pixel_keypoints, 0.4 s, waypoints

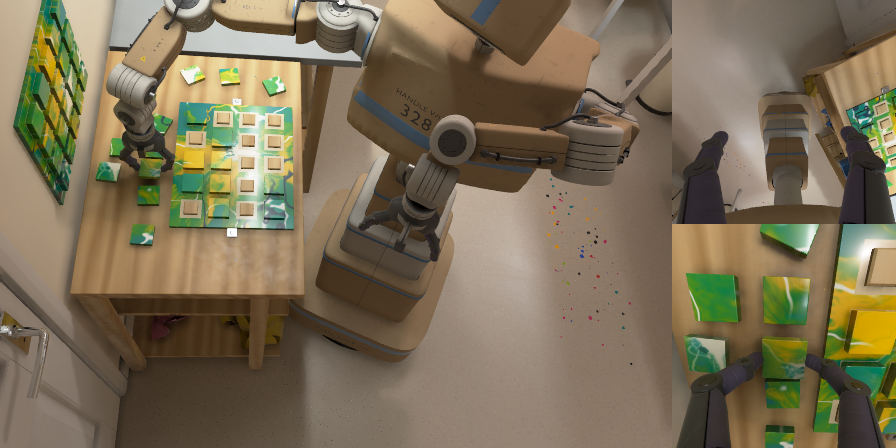R -448 -138 1456, -14 44 89, 99 5 14, 45, tips 0 -31 146, 0 30 146. L 122 32 1162, -13 43 89, -92 -40 6, 126, tips 0 75 146, 0 -74 147. Base. Camera 1328, 14 -43 -89

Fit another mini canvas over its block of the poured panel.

R335370486330416485350407490t500512497i500484496 L577481500527501500597546500
